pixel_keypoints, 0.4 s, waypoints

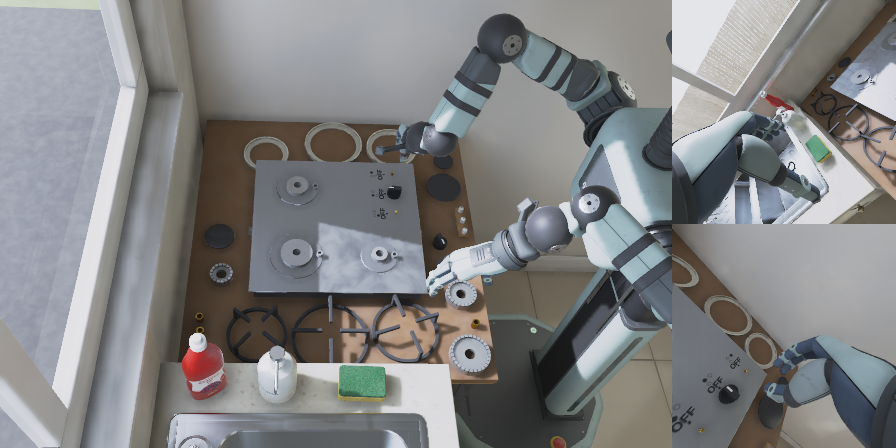R 158 -170 1629, -8 53 85, 2 -85 53, 22, tips 13 22 104, 20 56 106, 5 57 105, -8 34 55. L 213 98 1165, -6 58 82, 100 1 7, 81, tips 13 10 103, 18 -89 104, 3 -89 105, -11 -90 102. Base. Camera 1429, 6 -58 -81

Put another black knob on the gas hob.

R572368496568429495558407495t500497500i500503500m500502500r500500500 L638526500651584500594584500 B500500500
